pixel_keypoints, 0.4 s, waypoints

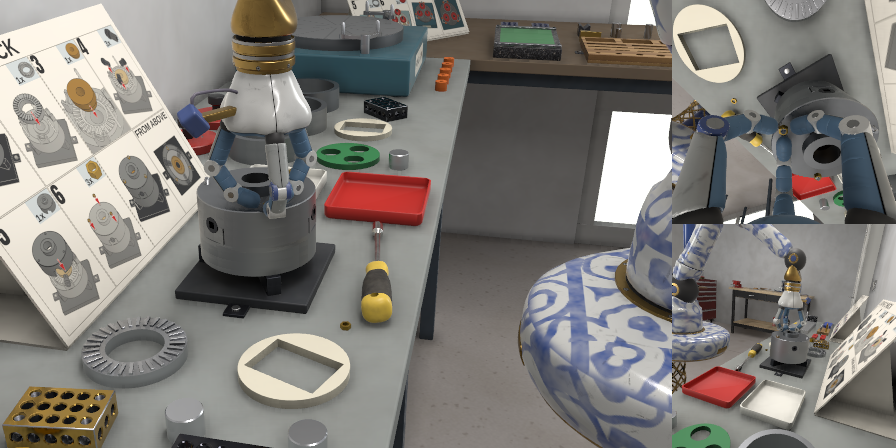R -71 -16 782, -1 91 42, -31 -41 86, 17, tips 0 -17 133, 14 8 132, -14 8 132. Base. Camera 426, 0 -91 -42

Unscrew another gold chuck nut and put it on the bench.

R432308480430484494434455499t500499500i500500500m499500500 B500500500
